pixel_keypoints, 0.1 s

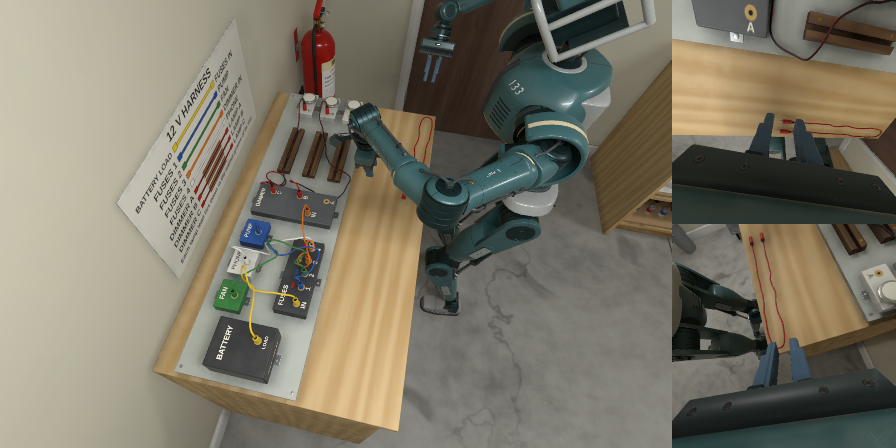R 325 -506 1346, -18 92 35, -95 -25 17, 17. L 101 -160 1105, 16 42 89, 29 -88 37, 28. Base. Camera 1019, 1 -53 -85

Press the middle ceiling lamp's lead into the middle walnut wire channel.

R601226500 L528365510532398507525416507
